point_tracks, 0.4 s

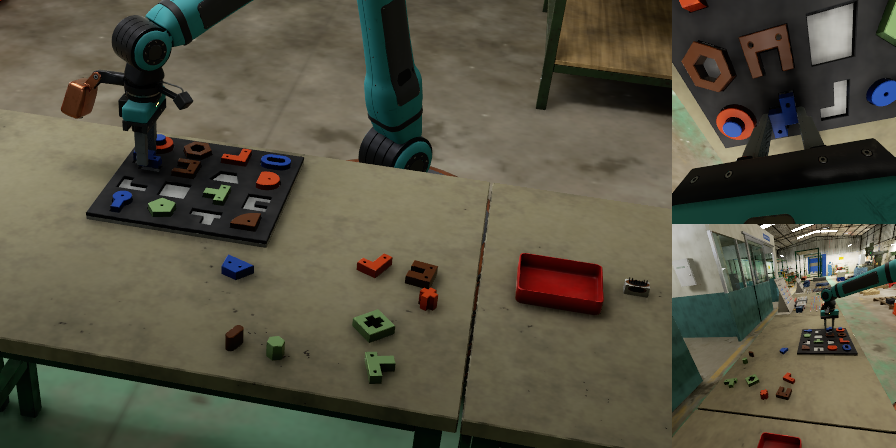R -359 -134 1987, -6 83 55, -19 53 -83, 35. Camera 1040, 6 -83 -55
0: (143.1, 95.1, 1.921)
1: (150.4, 145.4, 2.010)
2: (140.7, 159.1, 1.964)

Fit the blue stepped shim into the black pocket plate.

0: (143.6, 99.7, 1.926)
1: (150.1, 150.9, 2.011)
2: (142.1, 162.3, 1.973)
